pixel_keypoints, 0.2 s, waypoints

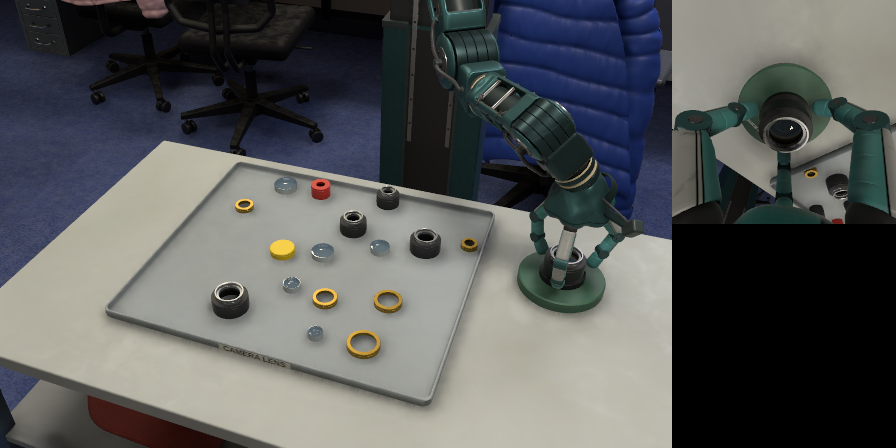R 347 58 1096, 1 80 60, -100 5 -4, 71, tips 0 -42 150, 39 23 150, -38 22 151. Base. Camera 755, -1 -80 -60

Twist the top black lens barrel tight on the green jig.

R741458499745541512709568485t500507491i493496492m505497493 B500500500
